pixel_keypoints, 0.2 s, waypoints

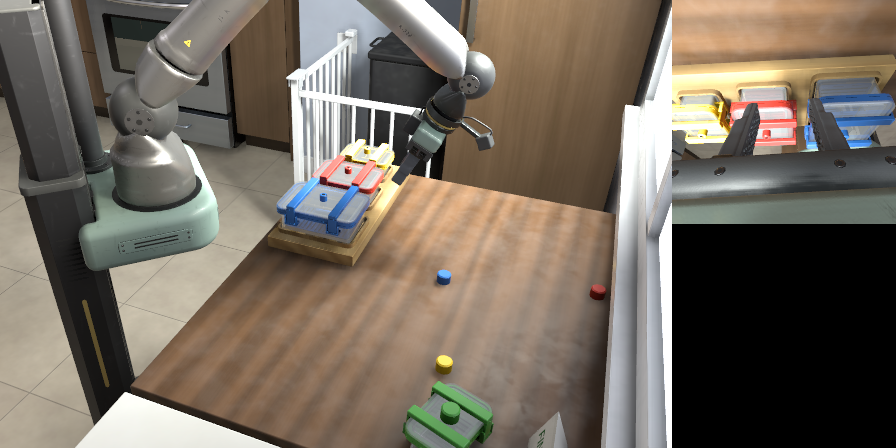R 126 -100 1179, -43 64 63, -35 53 -77, 48. Base. Camera 686, 1 -84 -55

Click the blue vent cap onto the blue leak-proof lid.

R613403430599476432591506427 B500500500
